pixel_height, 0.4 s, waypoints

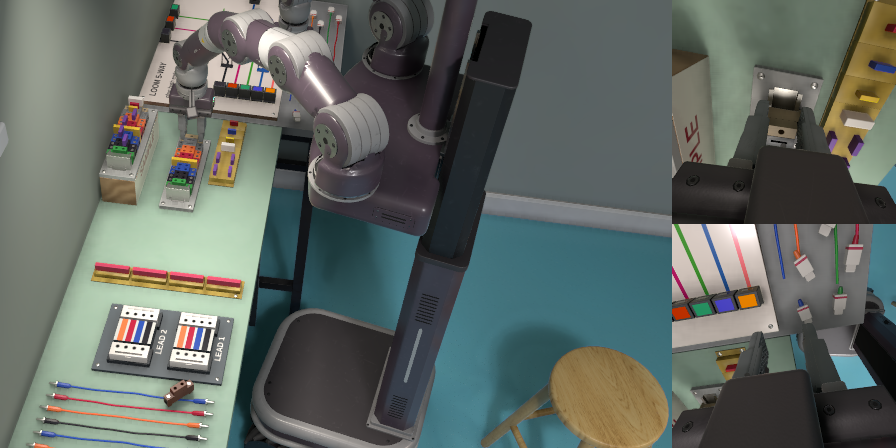R 22 1257 1709, 0 100 0, 100 0 -6, 37. L -192 1325 1530, 0 100 0, 100 0 -7, 31. Base. Camera 1378, 8 72 69, 99 -11 0

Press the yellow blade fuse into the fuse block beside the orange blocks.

R288071122500500500500 L192129064500500500513 B500500500
